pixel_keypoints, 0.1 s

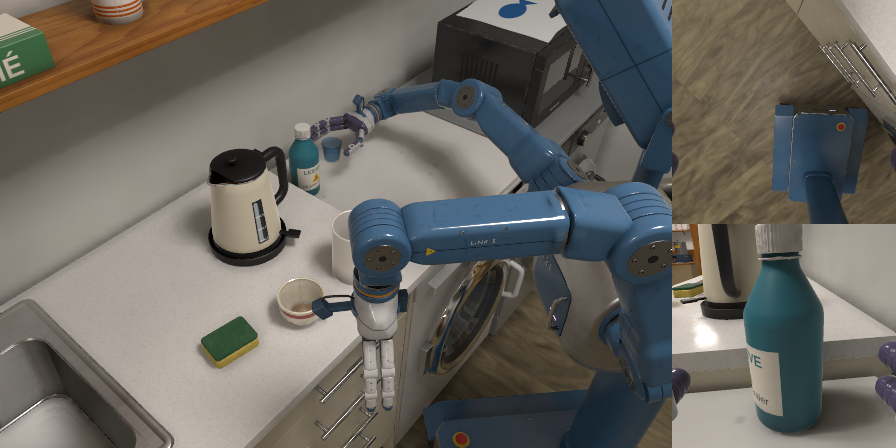R -15 -222 1603, -70 54 -46, -71 -47 53, 115, tips 0 -67 145, 12 65 147, -12 65 147. L 53 190 860, 1 74 67, -7 -67 74, 126, tips 0 75 145, 12 -74 147, -12 -74 147. Camera 1015, -1 -74 -67

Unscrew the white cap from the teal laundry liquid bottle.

R522347497507392499476365495t500507500i500495500m500495500 L538613500530636500542761500
